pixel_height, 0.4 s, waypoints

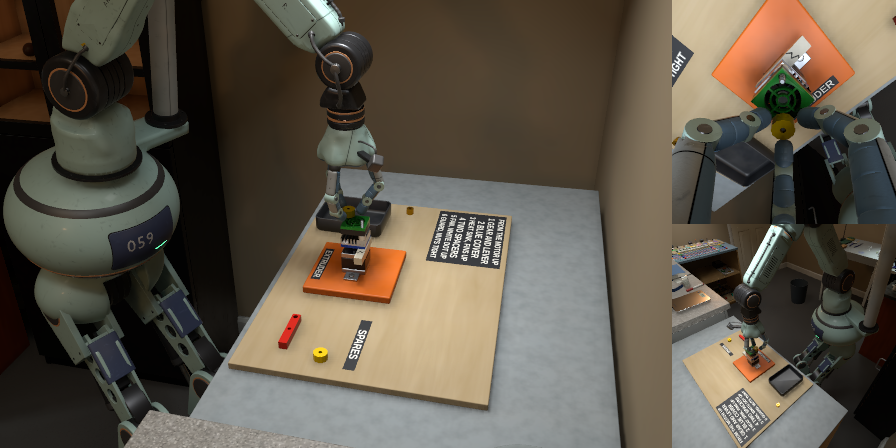R 3 581 1079, 0 100 0, -100 0 1, 27, tips 0 -21 147, 19 11 147, -19 11 146. Base. Camera 717, -1 49 87, 100 3 0

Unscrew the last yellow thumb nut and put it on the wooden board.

R347206136500471500477t500506500i493496500m505497500 B500500500
